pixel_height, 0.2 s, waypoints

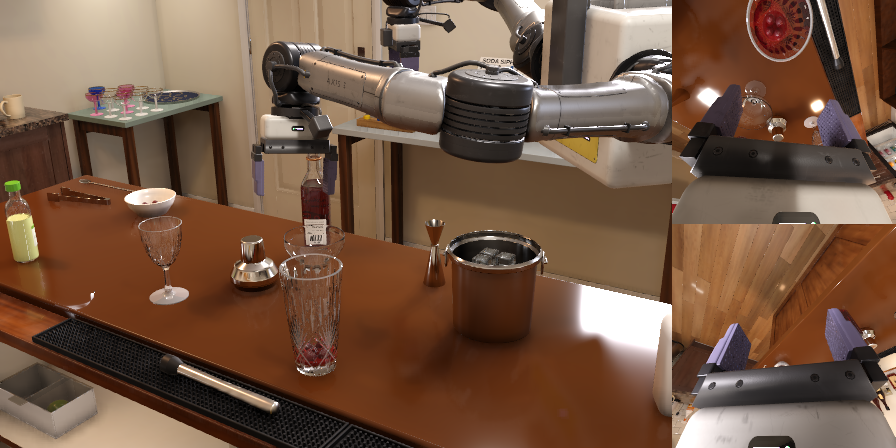R 137 309 1728, 0 100 0, 16 0 -99, 94. L -76 362 1107, -6 98 -18, -97 -10 -22, 94. Base. Camera 629, -1 36 93, 100 4 0

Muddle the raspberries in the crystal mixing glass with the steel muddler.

R402070321500500500500 L293188271500512491500 B500500500
